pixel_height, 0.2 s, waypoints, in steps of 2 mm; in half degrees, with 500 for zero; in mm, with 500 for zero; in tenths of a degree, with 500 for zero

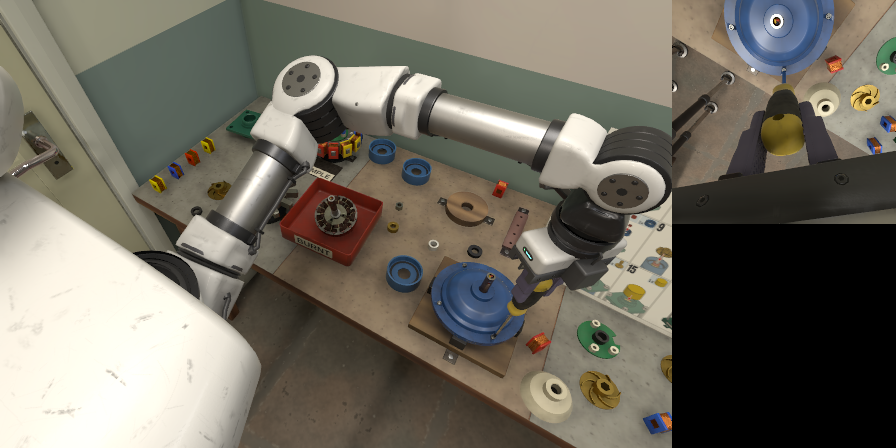R 273 469 264, -1 100 0, 97 1 25, 30. Base. Camera 1499, 0 77 63, 100 1 0

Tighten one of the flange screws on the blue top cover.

R530291511500509500490 B500500500
